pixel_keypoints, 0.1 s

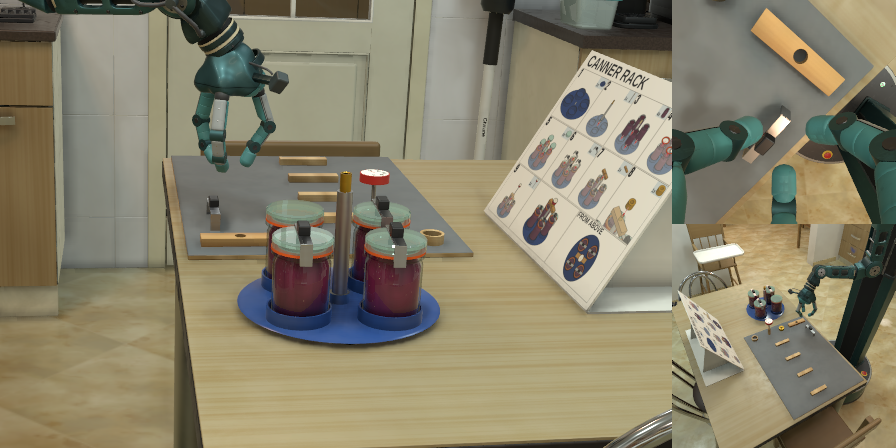R -151 -94 1566, -6 95 29, -94 5 -34, 36, tips 0 -26 152, 23 13 153, -23 13 152. Base. Camera 509, 5 -95 -30

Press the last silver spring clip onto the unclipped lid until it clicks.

R380286523400409521357410525t500499500i500500500m500500500 B500500500
